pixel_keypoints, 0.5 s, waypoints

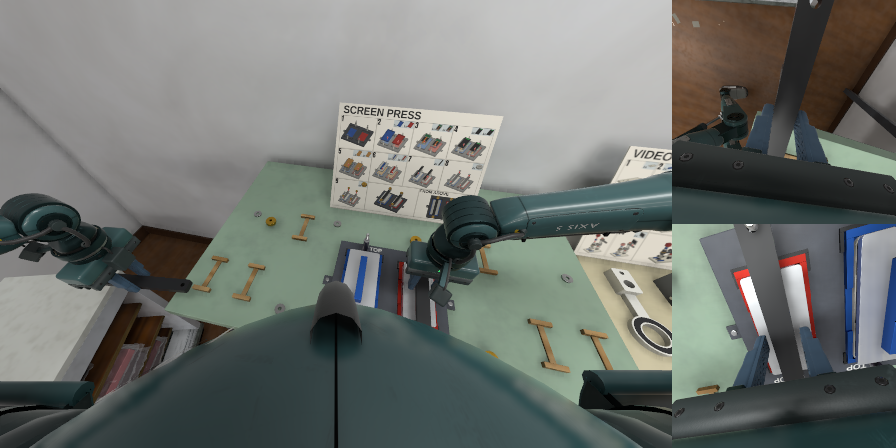R 187 131 480, -1 64 77, -98 -17 13, 37. L -440 125 496, 0 65 76, 9 -76 64, 25. Base. Head 0 50. Camera 524, 0 -64 -77

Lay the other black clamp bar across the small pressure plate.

R624528442612583452584574454 L279533490326569487314592497 B500500500 E499500
